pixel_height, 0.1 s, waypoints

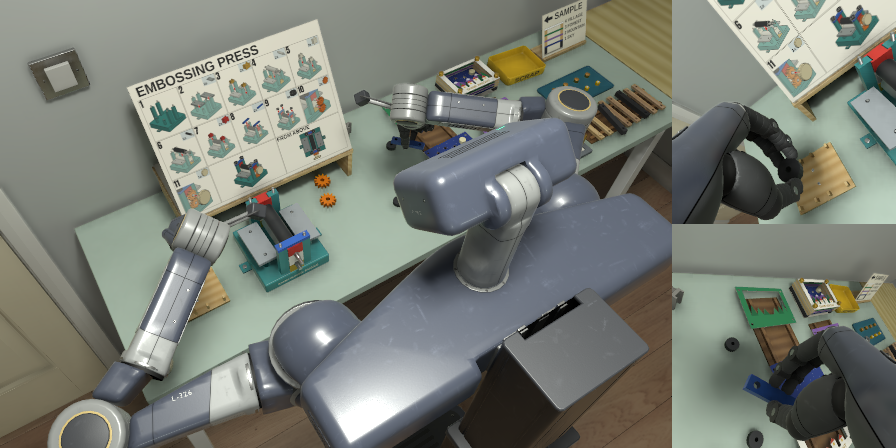R 161 972 945, 0 100 0, 34 0 94, 11, tips 15 32 124, 24 58 125, 6 59 125, -10 43 56, -22 42 51. L -244 922 603, 0 100 0, 52 0 -86, 17, tips 16 -30 124, 24 -62 125, 6 -63 125, -10 -43 56, -22 -42 51. Base. Camera 1124, 0 81 59, 100 0 0

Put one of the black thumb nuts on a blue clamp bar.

R361150161500467500489t502514496i499492497m500495498r501499500l501499500 L204253201500499500485t502485495i498509497m500507498r500500500l501501501 B500501500
